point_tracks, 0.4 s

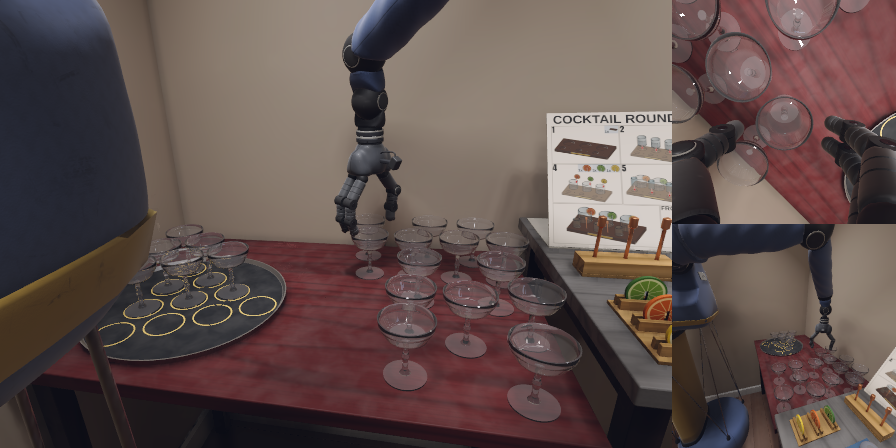R 81 -12 925, 4 94 34, -79 23 -56, 104, tips 0 -64 177, 15 62 178, -15 62 178. Camera 446, -3 -94 -34
0: (369.2, 167.3, 0.884)
1: (388.5, 212.2, 0.960)
2: (349.1, 224.2, 0.890)
3: (0.000, -0.064, 0.177)
4: (0.015, 0.062, 0.178)
5: (-0.015, 0.062, 0.178)

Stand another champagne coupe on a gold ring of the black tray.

0: (368.8, 176.4, 0.891)
1: (386.3, 220.8, 0.963)
2: (351.0, 232.1, 0.901)
3: (0.000, -0.056, 0.177)
4: (0.015, 0.057, 0.178)
5: (-0.015, 0.057, 0.178)
